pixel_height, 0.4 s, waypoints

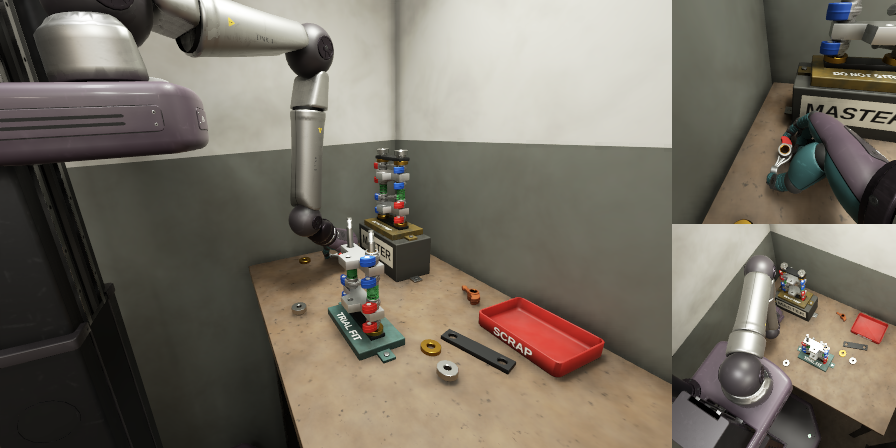R -10 357 831, -16 80 58, 96 0 27, 39, tips 15 10 125, 15 83 125, 6 44 73, -10 40 65, -21 39 58. Base. Camera 372, -2 30 95, 100 6 0

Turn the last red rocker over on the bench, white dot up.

R339252015500500500484t501515499i501484499m500500496r500500496l501500496
